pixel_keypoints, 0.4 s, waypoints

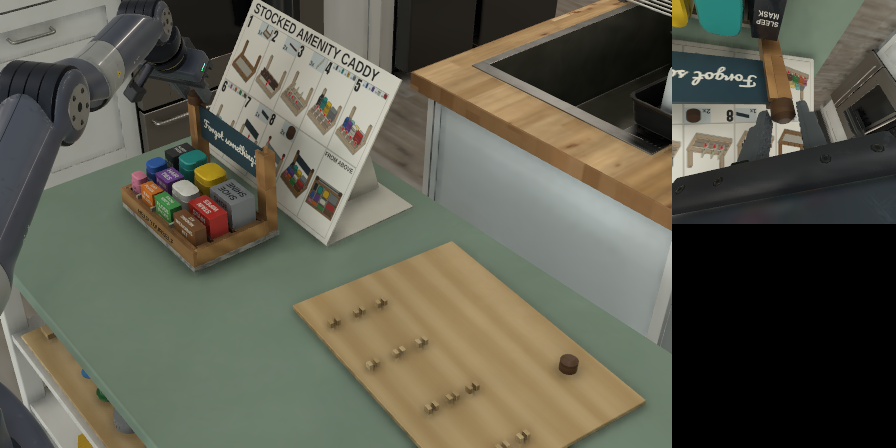R -245 -228 1646, 21 35 91, -93 -22 30, 31. Base. Camera 963, 0 -81 -59

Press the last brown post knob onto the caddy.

R335205474374267475348258476 B500500500
